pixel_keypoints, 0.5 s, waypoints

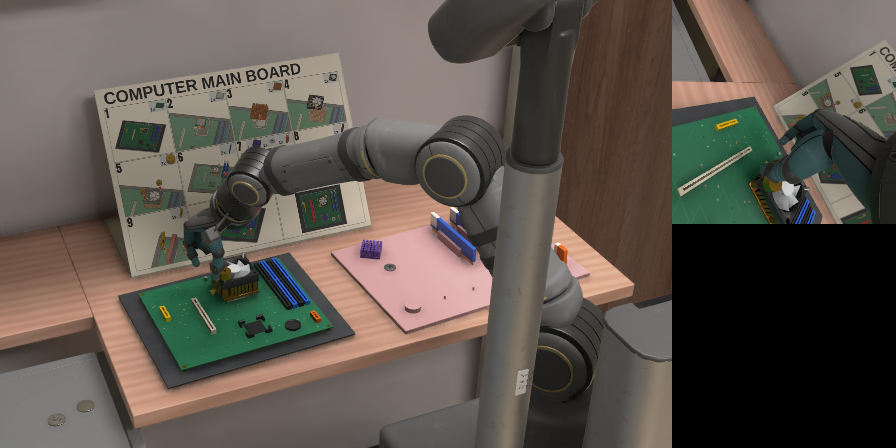R -193 63 1588, -1 85 52, -72 -37 59, 22, tips 16 15 105, 13 63 105, 5 37 62. Base. Camera 1831, 1 -85 -52

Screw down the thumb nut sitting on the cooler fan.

R378451507391562507375547506t493503499i500501500m500500500 B500501500
